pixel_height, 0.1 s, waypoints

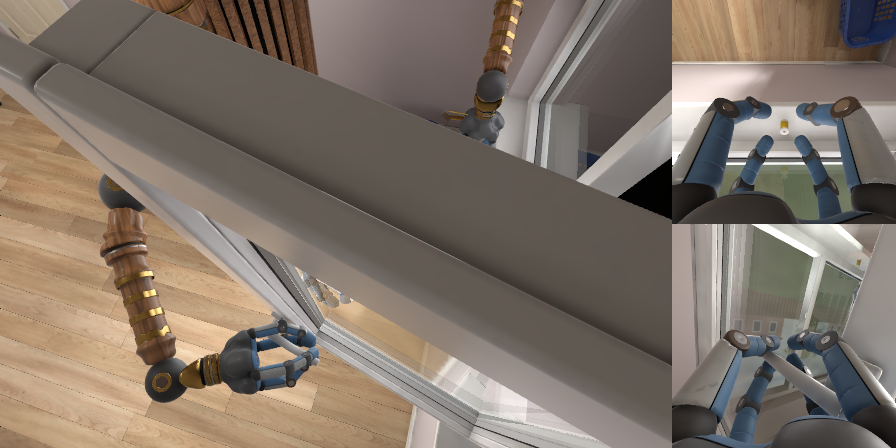R -109 814 71, 96 17 22, -9 -55 83, 20, tips 0 -21 178, 21 0 178, -1 19 178, -19 -1 178. L 403 1078 736, 11 99 -3, -48 8 88, 54, tips 0 37 179, 37 0 179, 0 -37 178, -37 0 179. Camera 1247, -6 91 40, 100 6 0

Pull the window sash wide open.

R308347436500502500542t500480499i514500500m502526500r478499499 L474148170500501500500i500500500m500500500r500500500
